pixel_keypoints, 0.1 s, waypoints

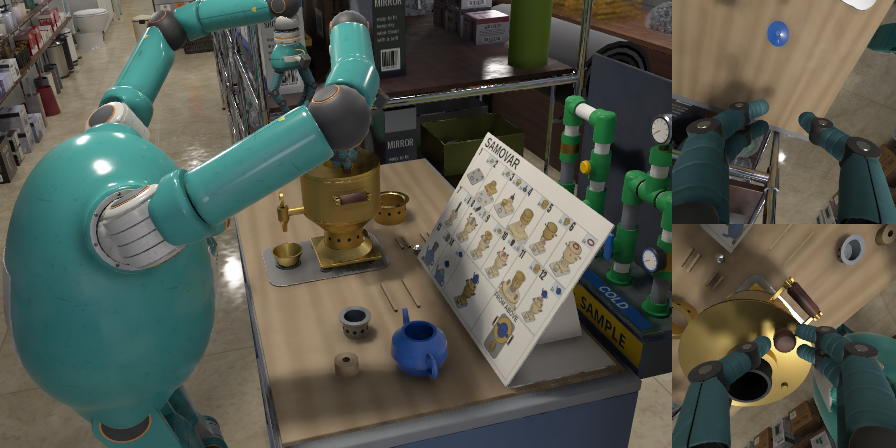R 21 -129 1252, -1 93 36, -47 31 -82, 25, tips 0 -22 145, 12 20 146, -12 21 147. L -99 -283 1541, 7 88 47, -86 29 -43, 30, tips 0 24 146, 12 -23 147, -12 -23 146. Base. Camera 727, -7 -88 -46

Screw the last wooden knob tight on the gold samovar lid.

R511306500514396498506402502t500504500i500496500m500496500 L453246500446326499468318501t500500500i500500500m500500500 B500500500
